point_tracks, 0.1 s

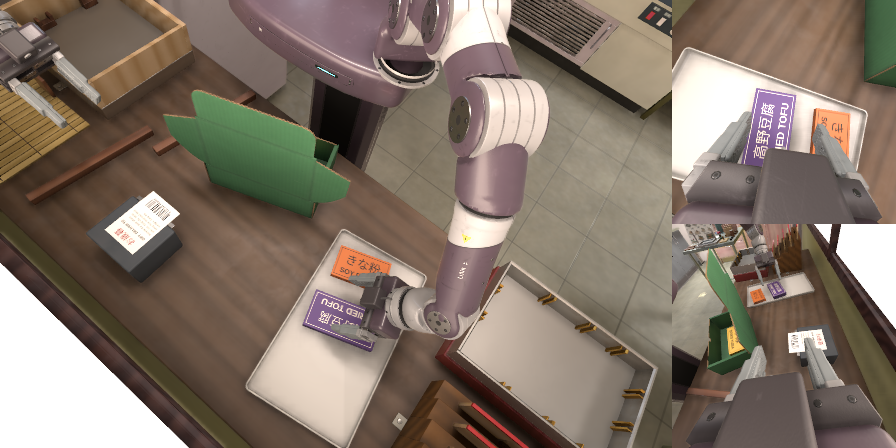R -422 -190 624, 65 69 31, -56 72 -41, 56. L 25 153 731, -64 12 76, 34 -84 42, 88. Base. Camera 795, 13 -41 -90
0: (6.8, 43.9, 0.587)
1: (94.1, 92.1, 0.640)
2: (54.7, 119.9, 0.609)
10: (396.1, 306.4, 0.640)
11: (357.3, 277.9, 0.754)
12: (338.5, 331.0, 0.708)
base: (0.000, 0.000, 0.000)

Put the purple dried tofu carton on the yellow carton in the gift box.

0: (7.0, 43.7, 0.587)
1: (94.2, 91.9, 0.640)
2: (54.8, 119.6, 0.609)
10: (393.6, 316.6, 0.635)
11: (354.5, 287.0, 0.749)
12: (335.9, 341.1, 0.703)
